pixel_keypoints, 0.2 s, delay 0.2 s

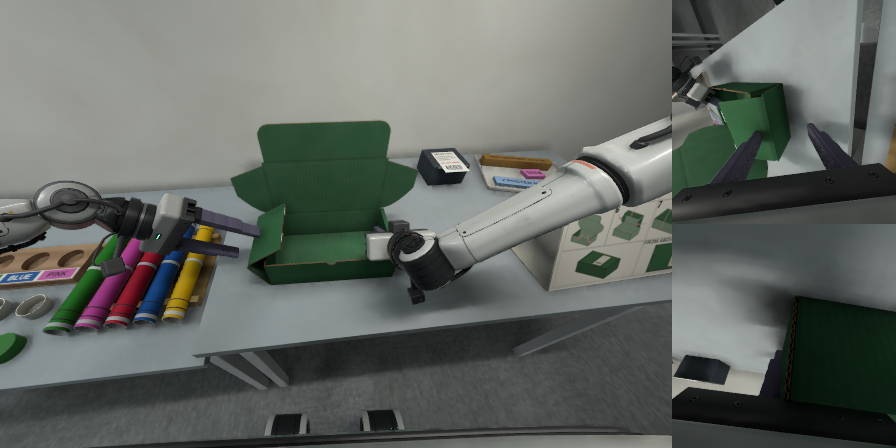R 117 19 582, -6 -15 99, -100 7 -5, 9. L -208 41 502, 68 26 69, -70 52 49, 85. Base. Camera 466, 0 -68 -73

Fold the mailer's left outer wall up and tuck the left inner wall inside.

R556532537547512528539513529 L374496471418534468439512508 B500500500
